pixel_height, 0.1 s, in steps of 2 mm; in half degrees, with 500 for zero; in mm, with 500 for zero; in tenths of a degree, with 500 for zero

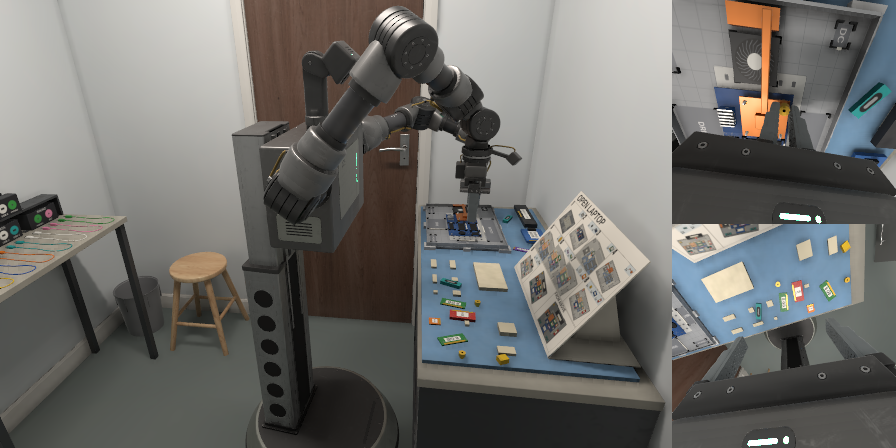R 322 402 986, 0 100 0, -27 0 -96, 110. L 517 645 1569, 0 100 0, 96 0 -29, 14. Base. Camera 1509, -2 40 92, 100 4 0

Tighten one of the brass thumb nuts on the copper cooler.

R471206554 L472208432500500500496 B500500500
